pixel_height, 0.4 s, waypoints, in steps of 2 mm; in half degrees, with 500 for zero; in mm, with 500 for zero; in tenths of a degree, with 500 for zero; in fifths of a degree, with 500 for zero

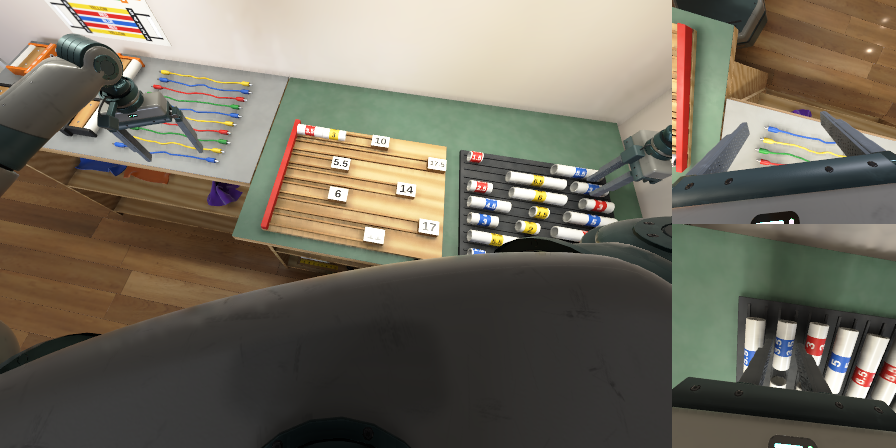R 783 683 404, 0 100 0, -19 0 -98, 42. L -447 585 455, 0 100 0, -98 0 -21, 128. Base. Head -12 68. Camera 1533, 0 93 38, 100 0 0

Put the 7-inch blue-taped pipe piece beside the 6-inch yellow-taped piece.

R589187417500500500500 L172151474500500500500 B500500500 E501500
